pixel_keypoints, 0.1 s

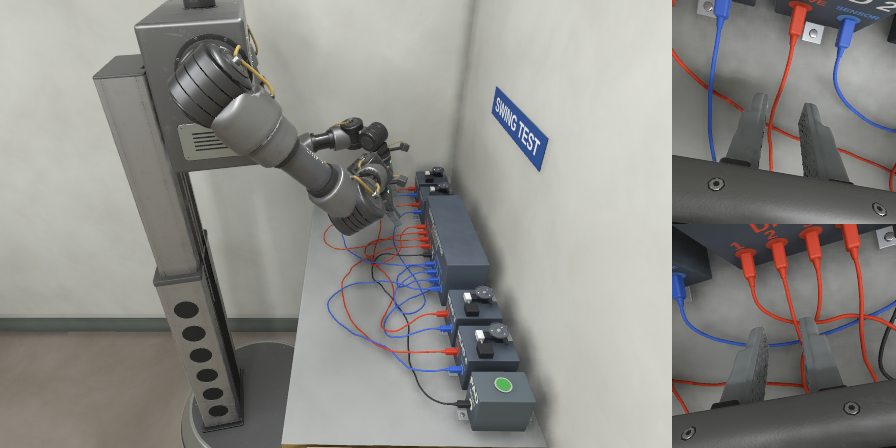R 187 -16 1297, 53 65 55, -2 66 -75, 26. L 194 -112 1438, 37 78 50, -3 55 -83, 26. Base. Camera 1590, -3 -83 -56

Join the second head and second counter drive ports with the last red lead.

done
